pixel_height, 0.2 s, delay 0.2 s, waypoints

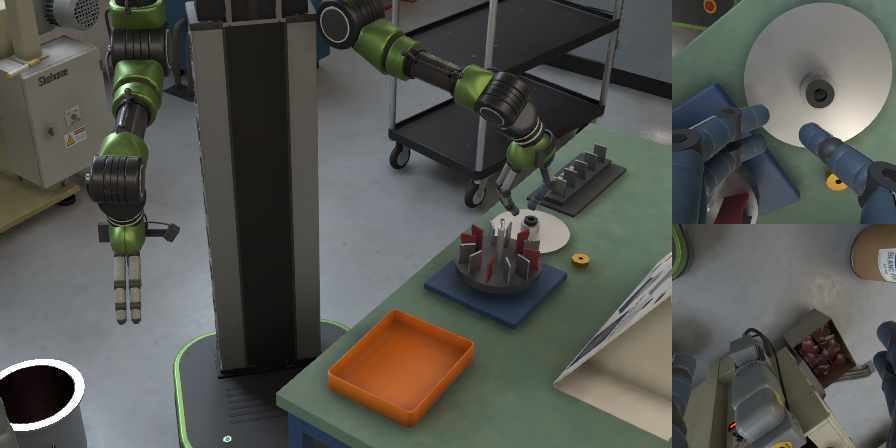R -343 1011 1299, 1 96 -27, 11 -27 -96, 126, tips 0 -75 146, 12 74 147, -12 74 147. L 351 998 1567, -3 100 -1, 97 3 25, 22, tips 0 20 145, 12 -19 146, -12 -19 146. Base. Camera 1084, 0 55 83, 100 0 0

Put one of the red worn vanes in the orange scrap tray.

R132297073501500500500i500500500m500500500 L488206125498468505488t500494500i500506500m500506500 B500500500
